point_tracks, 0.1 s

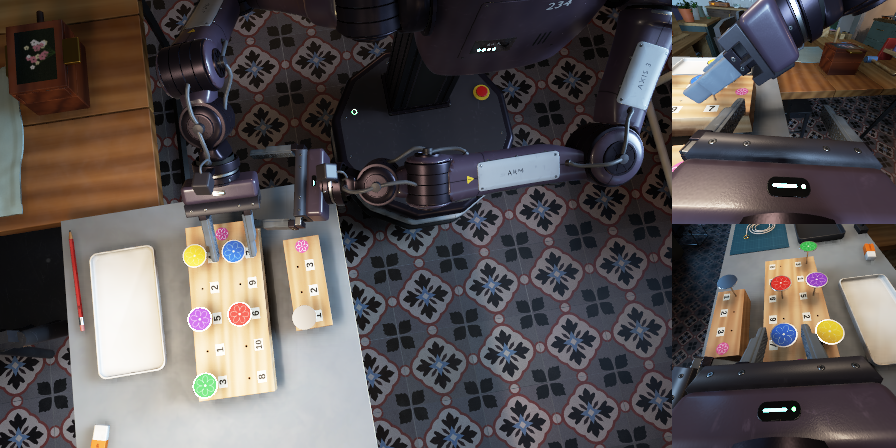R -163 42 876, 10 91 40, -99 13 -3, 49. L -133 -59 920, -97 4 23, 1 -98 22, 110. Camera 943, 1 -20 -98
0: (218.2, 178.3, 0.827)
1: (253.9, 246.6, 0.877)
2: (210.9, 252.1, 0.875)
10: (325.1, 183.7, 0.892)
11: (257.4, 151.0, 0.934)
12: (254.1, 225.8, 0.906)

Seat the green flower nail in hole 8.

0: (217.9, 178.6, 0.827)
1: (253.6, 246.9, 0.876)
2: (210.6, 252.4, 0.874)
10: (325.3, 184.8, 0.896)
11: (258.2, 152.0, 0.939)
12: (255.1, 226.7, 0.913)
